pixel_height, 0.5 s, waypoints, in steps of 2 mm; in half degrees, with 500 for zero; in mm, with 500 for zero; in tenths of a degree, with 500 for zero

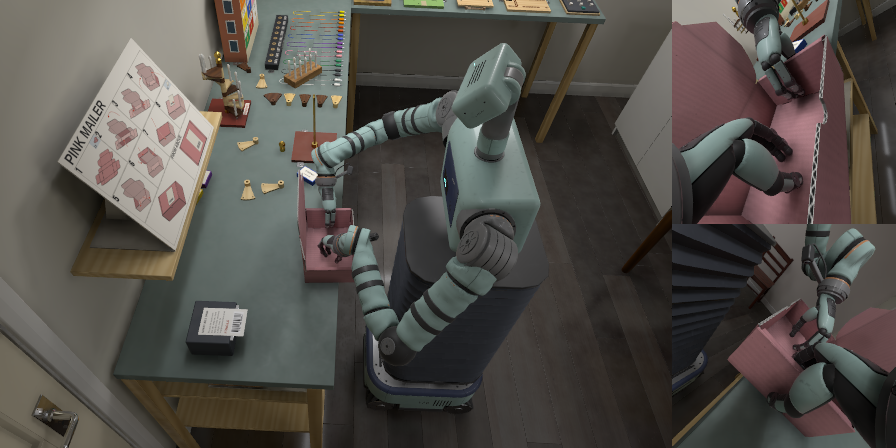R 10 1170 964, 0 100 -7, 3 -7 -100, 20, tips 12 25 103, 17 58 106, 3 59 106. L 18 1177 829, 0 100 0, 73 0 -68, 24, tips 11 -21 104, 18 -56 105, 3 -58 105. Base. Camera 2042, 2 78 63, 100 -2 0

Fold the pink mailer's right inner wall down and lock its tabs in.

R329219436486500499480t504524490i499482494m500489497 L331257427500500500499t502499500i500499500m500499500 B500500500
